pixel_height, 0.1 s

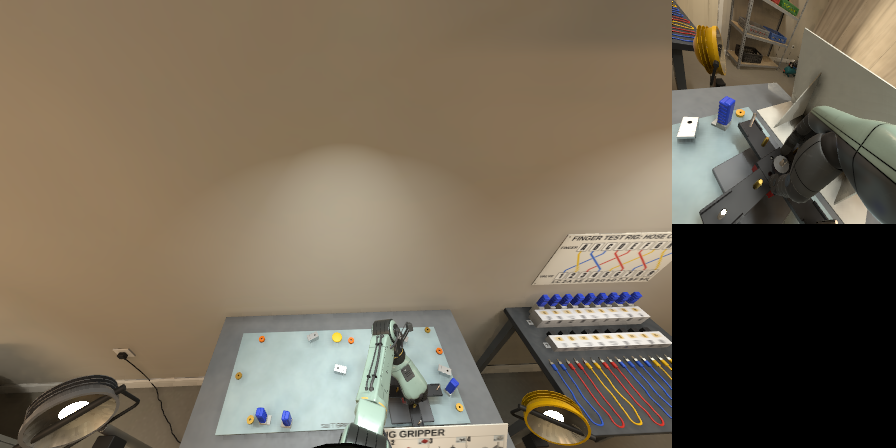R 263 966 337, 12 99 7, 49 0 -87, 21, tips 19 28 148, 20 84 150, 8 52 87, -13 49 79. Base. Camera 1068, 0 60 80, 100 0 0

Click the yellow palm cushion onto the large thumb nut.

R410387104500500500501t500500500i500500500m500500501r500500500 B500500500
